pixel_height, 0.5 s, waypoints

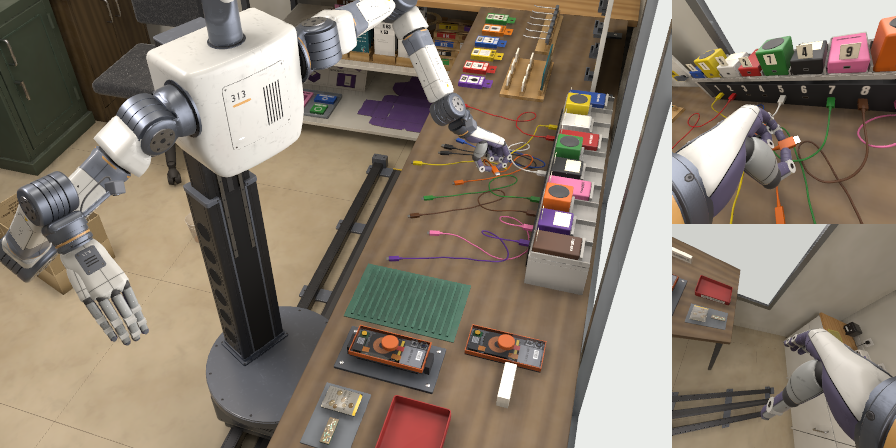R -416 865 781, 0 100 0, 67 0 -74, 96, tips 15 -12 123, 21 106 124, 4 106 125, -13 107 122, -28 104 102. L 354 1181 1514, 11 94 -33, -96 2 -27, 4, tips 18 -33 106, 18 -60 108, 6 -44 65, -10 -42 57, -22 -41 52. Base. Camera 1237, -4 66 75, 100 6 0

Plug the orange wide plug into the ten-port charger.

R122310372 L511178040500427499496t500497498i501506497m500500499l500500500 B500500500
